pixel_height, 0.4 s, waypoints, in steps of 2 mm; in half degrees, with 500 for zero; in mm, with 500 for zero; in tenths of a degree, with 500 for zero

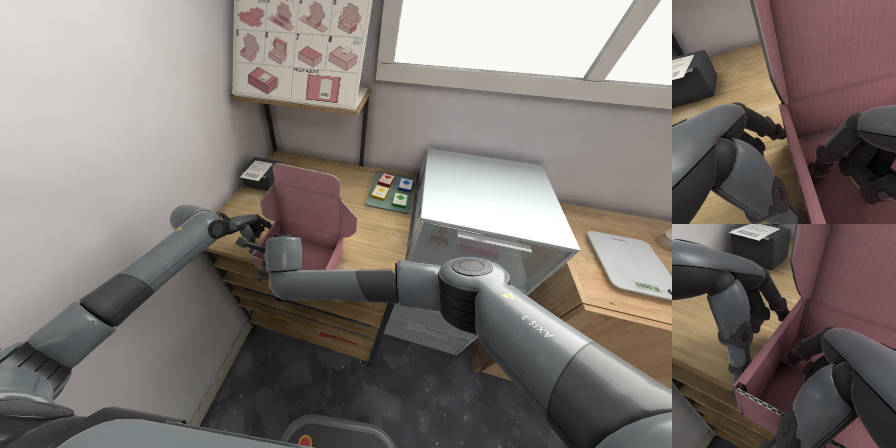R -191 600 416, -47 88 -1, 22 13 97, 66, tips 17 -13 122, 28 95 126, 6 44 75, -13 40 67. L -220 592 478, 41 91 -12, -23 -3 -97, 71, tips 14 13 120, 29 -105 124, 6 -43 75, -13 -40 67. Base. Camera 1377, 0 73 68, 100 0 0

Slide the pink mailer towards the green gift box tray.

R267263382499495501501t499501501i500503499m500500500r500500500 L266242392499501499504t511505499i500498499m500501501r500500500
